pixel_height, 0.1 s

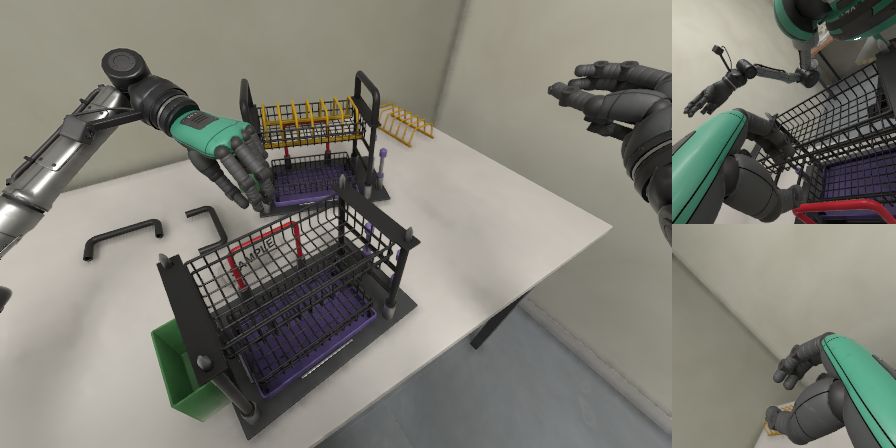R 293 124 369, -48 6 88, 86 -17 48, 25, tips 15 27 124, 23 67 125, 6 67 125, -10 40 66, -22 39 59. L -123 262 312, 42 89 -19, -76 46 46, 31, tips 15 -24 124, 24 -70 126, 6 -70 126, -9 -40 66, -21 -39 59. Base. Head 0 34. Camera 486, 0 71 71, 100 0 0

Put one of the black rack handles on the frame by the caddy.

R572083362500500500501t500500500i500499500m500500500r500500500l500500500 L243199204499482508499t500500500i500500500m500500500r500500500l500500500 B500500500 E500500
